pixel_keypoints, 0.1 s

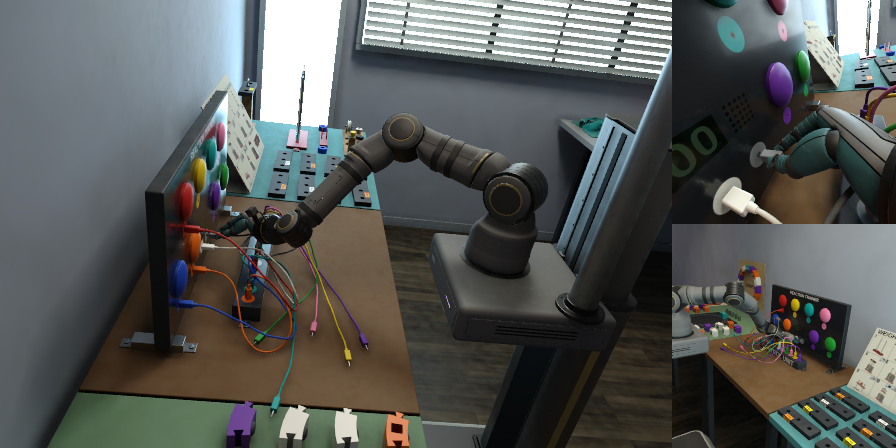R -277 23 1251, -91 39 12, -9 -49 87, 1, tips 13 30 105, 13 48 106, 6 38 52. Base. Camera 734, 12 -87 -48

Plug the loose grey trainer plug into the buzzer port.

R431484501386515503386511498t504517494i504480491m500500500 B500500500
